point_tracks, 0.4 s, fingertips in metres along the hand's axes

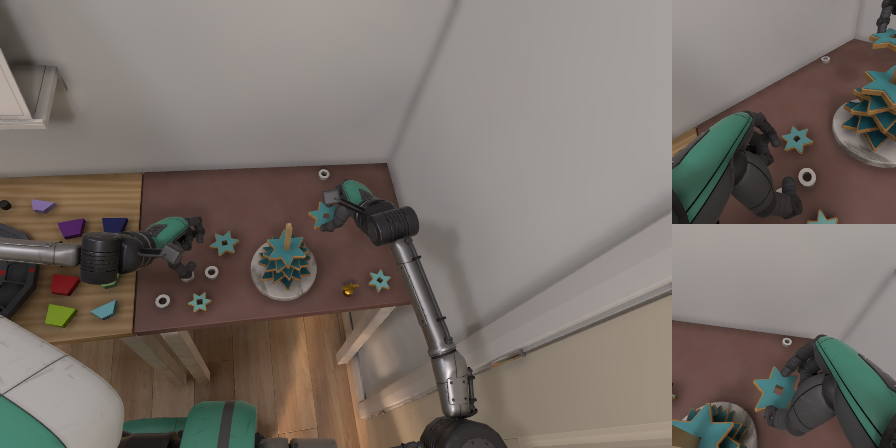R -16 -21 845, -54 36 76, 14 -85 50, 27, tips 16 16 124, 15 71 125, 6 45 63, -10 43 56, -22 42 51. L -270 61 827, 26 52 81, -11 85 -51, 25, tips 16 -19 107, 17 -75 107, 6 -44 73, -10 -40 65, -21 -39 59. Base. Camera 1667, 15 -49 -86
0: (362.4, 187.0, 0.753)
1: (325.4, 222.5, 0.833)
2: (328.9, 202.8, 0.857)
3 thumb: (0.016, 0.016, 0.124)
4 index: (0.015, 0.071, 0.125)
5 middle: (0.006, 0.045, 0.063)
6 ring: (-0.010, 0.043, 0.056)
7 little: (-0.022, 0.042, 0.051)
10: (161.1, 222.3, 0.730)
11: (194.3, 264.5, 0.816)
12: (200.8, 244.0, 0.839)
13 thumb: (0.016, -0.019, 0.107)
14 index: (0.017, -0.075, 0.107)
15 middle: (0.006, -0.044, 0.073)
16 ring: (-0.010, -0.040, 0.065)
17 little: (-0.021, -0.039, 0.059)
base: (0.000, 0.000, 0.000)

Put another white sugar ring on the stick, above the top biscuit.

0: (362.5, 187.0, 0.754)
1: (326.0, 219.4, 0.837)
2: (328.4, 205.9, 0.853)
3 thumb: (0.017, 0.030, 0.122)
4 index: (0.016, 0.059, 0.123)
5 middle: (0.006, 0.045, 0.062)
6 ring: (-0.010, 0.044, 0.055)
7 little: (-0.022, 0.041, 0.051)
10: (152.3, 242.3, 0.753)
11: (186.1, 280.5, 0.840)
12: (191.4, 259.6, 0.864)
13 thumb: (0.016, -0.018, 0.106)
14 index: (0.016, -0.075, 0.108)
15 middle: (0.006, -0.044, 0.075)
16 ring: (-0.010, -0.040, 0.067)
17 little: (-0.021, -0.039, 0.060)
